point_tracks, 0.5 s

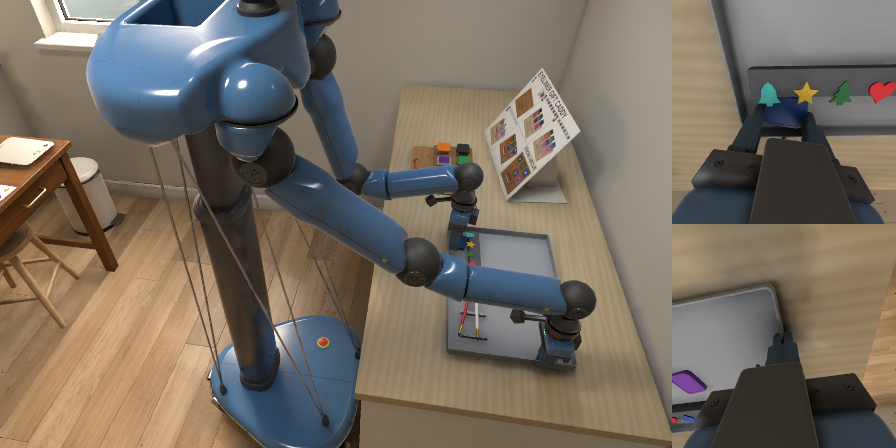R 472 314 1104, 1 74 67, -17 66 -73, 3. L 349 43 1413, 1 75 66, -36 62 -69, 54. Base. Camera 1840, -1 -74 -67
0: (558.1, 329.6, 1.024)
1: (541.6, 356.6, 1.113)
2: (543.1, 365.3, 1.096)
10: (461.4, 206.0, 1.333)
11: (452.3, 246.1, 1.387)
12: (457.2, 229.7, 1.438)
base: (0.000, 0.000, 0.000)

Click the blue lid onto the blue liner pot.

0: (558.1, 329.5, 1.023)
1: (542.1, 357.1, 1.111)
2: (543.5, 364.9, 1.096)
10: (461.5, 206.5, 1.334)
11: (451.6, 248.2, 1.383)
12: (457.6, 228.4, 1.445)
